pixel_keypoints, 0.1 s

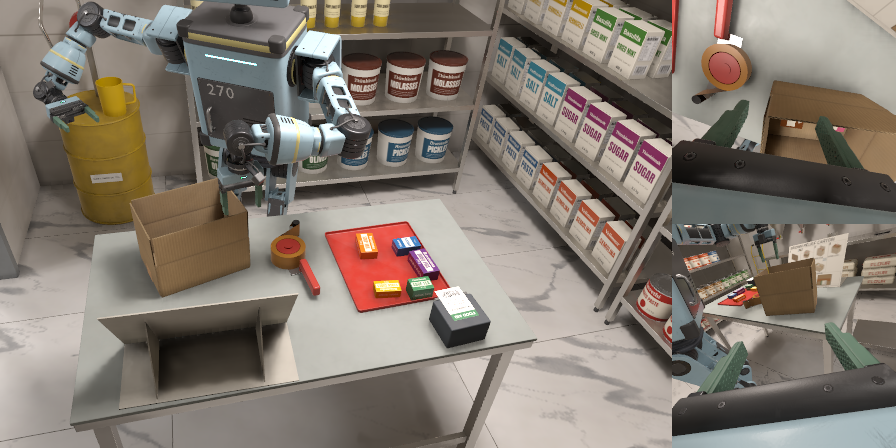R -856 -339 1797, 74 56 -37, -65 43 -63, 96. L -256 -49 1456, -7 79 61, -88 24 -41, 82. Base. Camera 1124, 6 -79 -61

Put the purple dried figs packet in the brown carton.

R227323500 L429417505412478506447466505 B500500500
